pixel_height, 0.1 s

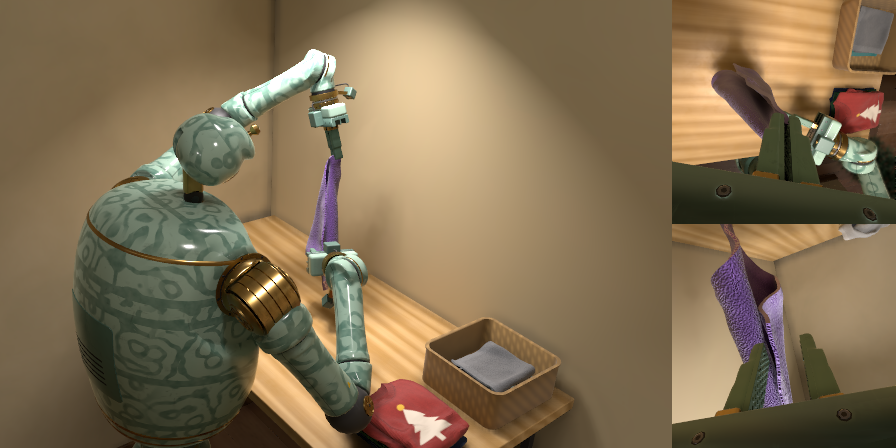R 10 790 1533, -27 24 93, -96 0 -27, 30. L 35 575 1643, 27 95 -17, 46 -28 -84, 3. Base. Camera 1041, 2 42 91, 100 -6 0

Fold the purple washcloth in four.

R319251251500500500500 L336153466500500500498 B500500500
